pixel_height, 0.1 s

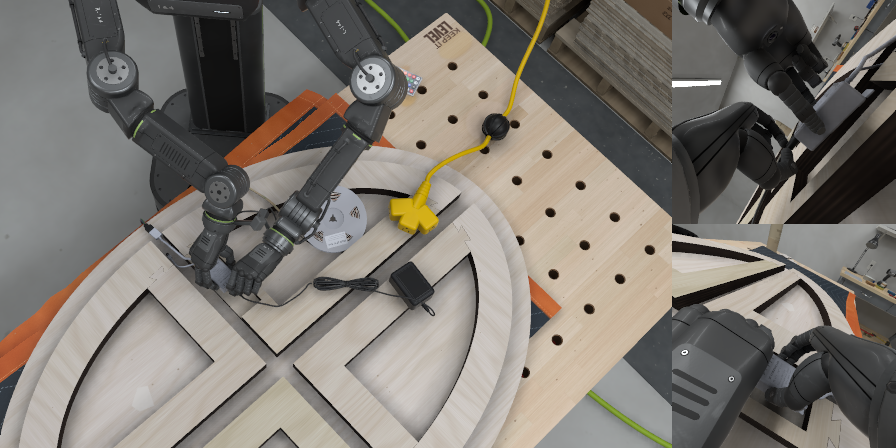R -126 1565 537, 24 94 -23, -68 -1 -74, 34, tips 12 15 104, 20 62 105, 6 61 105, -9 36 47, -18 35 42. L -90 1565 496, -27 71 -65, 60 65 47, 0, tips 15 -30 90, 16 -45 92, 6 -37 53, -9 -36 47, -18 -35 43. Camera 1643, 6 92 38, 100 -6 0

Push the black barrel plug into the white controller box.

R221275078500500500485t503533489i498484496m499485495r500500500l500500500 L238294078500499501500t503489494i502509494m500500500r500500500l500500500
